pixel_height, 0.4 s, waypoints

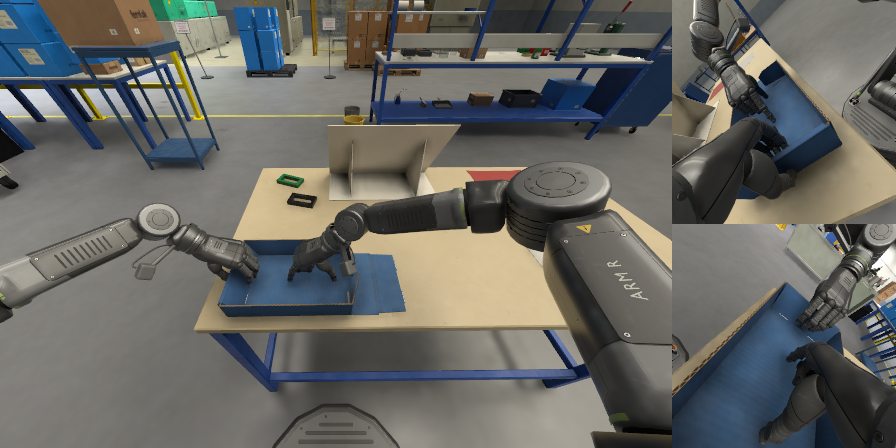R -66 519 328, -1 100 0, -100 -1 -1, 73, tips 15 -14 122, 15 103 124, 6 44 74, -10 40 66, -21 39 60. L -247 503 315, 5 100 0, -100 5 -1, 26, tips 15 -27 123, 21 -69 125, 4 -69 124, -12 -68 122, -28 -67 110. Base. Head 0 39. Camera 532, 0 70 72, 100 0 0

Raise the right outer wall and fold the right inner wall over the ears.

R311280001499500499485t498507502i500488502m500500501r500500500l499501499 L237279024499500504481t500491499i500506499m500503500r500503499l500501500 B500500500
